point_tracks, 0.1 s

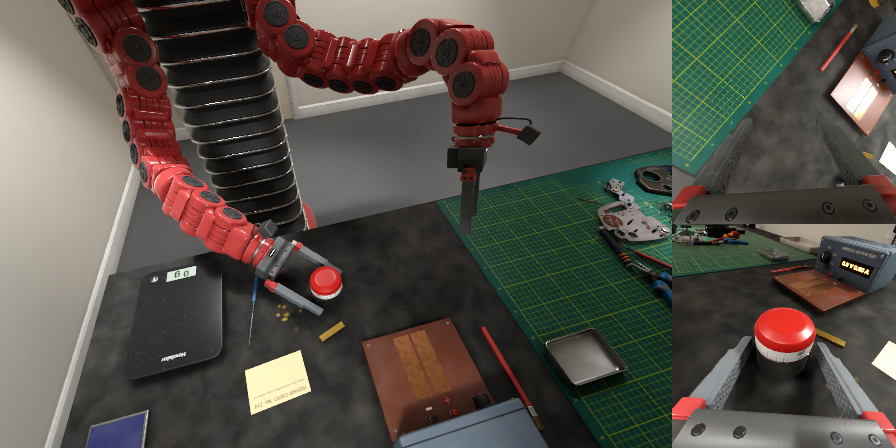R -19 130 601, 86 51 2, -41 70 -58, 80. L 252 -12 573, 11 92 38, -48 39 -79, 80. Camera 1356, -5 -65 -76
0: (273.3, 258.0, 0.599)
1: (335.6, 268.8, 0.630)
2: (314.2, 310.6, 0.572)
10: (472.3, 153.2, 0.527)
11: (464.2, 227.3, 0.534)
12: (471.4, 207.7, 0.613)

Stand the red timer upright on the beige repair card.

0: (273.5, 257.9, 0.599)
1: (331.8, 276.5, 0.619)
2: (319.0, 301.5, 0.584)
10: (472.2, 153.2, 0.527)
11: (464.2, 227.4, 0.534)
12: (471.4, 207.8, 0.613)
